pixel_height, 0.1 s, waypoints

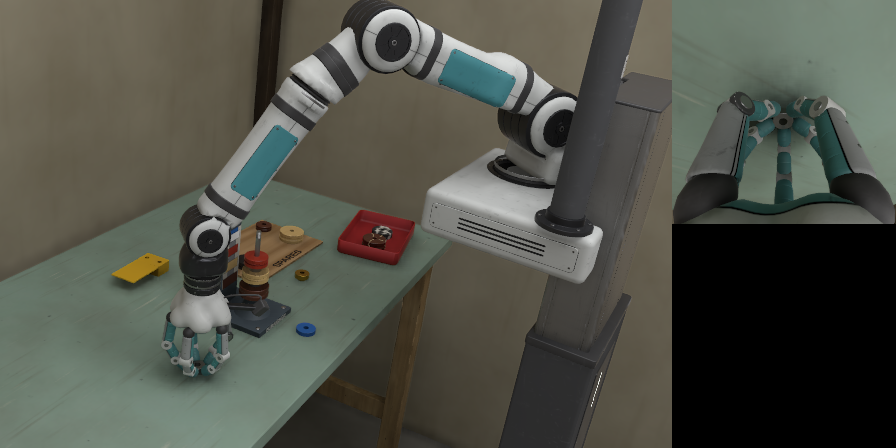R -146 773 1082, 0 100 0, -76 0 -65, 23, tips 0 -20 145, 17 -6 145, 11 15 145, -11 16 145, -19 -6 145. Camera 789, 5 41 91, 99 -12 0

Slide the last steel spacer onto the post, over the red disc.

R197348046501498499483t500507498i490504496m495493496r506491496l510503496
